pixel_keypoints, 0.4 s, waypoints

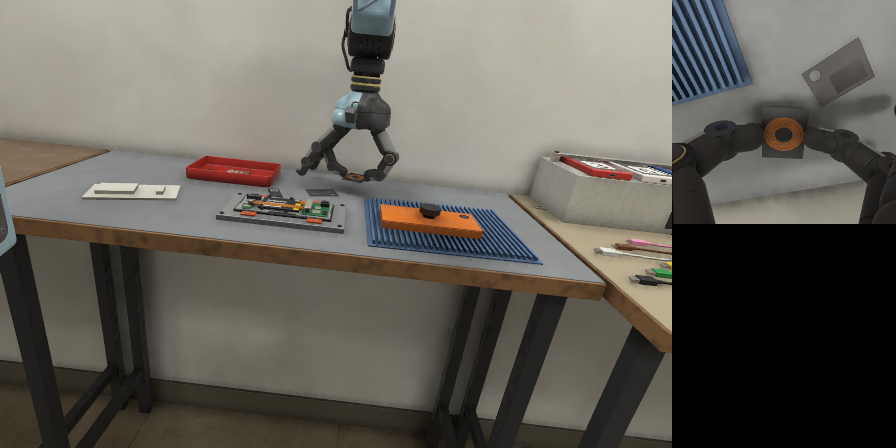R 41 -101 854, -9 93 37, -93 -21 29, 36, tips 0 -31 158, 30 111 167, 0 28 160, -30 112 166. Camera 254, 10 -92 -37

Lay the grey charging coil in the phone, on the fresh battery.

R495332402502428410478422403t500501500i500499501m500498499r500499501
